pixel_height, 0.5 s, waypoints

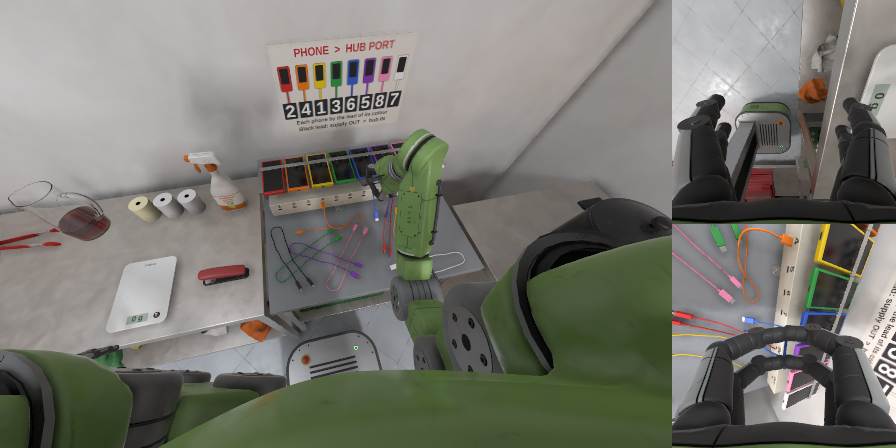R 122 514 463, -18 86 48, -35 -51 79, 0, tips 18 -3 130, 18 5 131, -18 6 131, -18 -6 130. L -571 651 -45, 0 100 0, -17 0 98, 126, tips 18 74 147, 18 -74 147, -18 -74 147, -18 74 147. Base. Camera 740, 0 85 53, 100 0 0

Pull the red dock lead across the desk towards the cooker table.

R366192198491464490500t501523477i500466465m500466466r500534467 L093385089
